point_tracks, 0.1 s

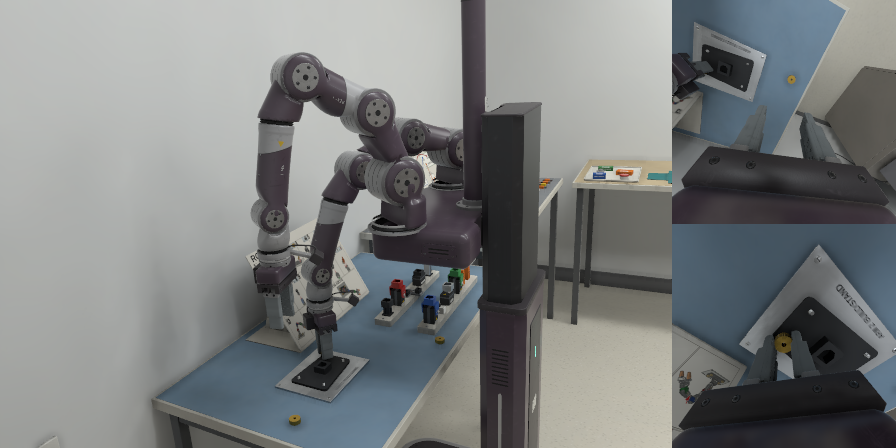R -28 333 1450, 9 95 29, 36 24 -90, 23. L -114 195 1169, 8 95 29, -31 30 -90, 48. Base. Camera 762, -8 -95 -29
0: (319.8, 308.4, 1.416)
1: (321.4, 346.5, 1.470)
2: (327.1, 353.9, 1.431)
10: (274.6, 262.4, 1.134)
11: (274.5, 322.9, 1.139)
12: (287.4, 308.1, 1.200)
base: (0.000, 0.000, 0.000)

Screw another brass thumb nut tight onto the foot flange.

0: (320.3, 308.6, 1.416)
1: (325.2, 347.5, 1.464)
2: (323.8, 352.9, 1.439)
10: (274.6, 262.3, 1.134)
11: (274.4, 322.9, 1.139)
12: (287.3, 308.2, 1.200)
